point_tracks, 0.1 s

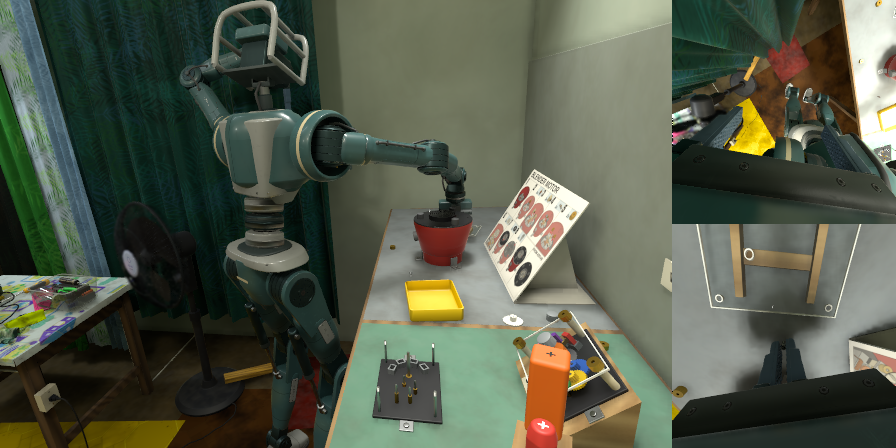R 434 30 1439, 8 95 31, 97 -1 -22, 8. L -211 -424 1440, 8 95 31, 68 17 -71, 110. Base. Camera 541, -8 -95 -30
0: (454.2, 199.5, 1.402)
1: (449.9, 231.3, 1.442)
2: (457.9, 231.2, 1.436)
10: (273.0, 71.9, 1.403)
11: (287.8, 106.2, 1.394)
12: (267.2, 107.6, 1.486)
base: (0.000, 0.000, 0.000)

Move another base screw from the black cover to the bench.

0: (454.2, 204.4, 1.408)
1: (451.0, 235.9, 1.446)
2: (456.7, 235.9, 1.442)
10: (272.9, 71.9, 1.403)
11: (287.8, 106.2, 1.393)
12: (267.2, 107.6, 1.486)
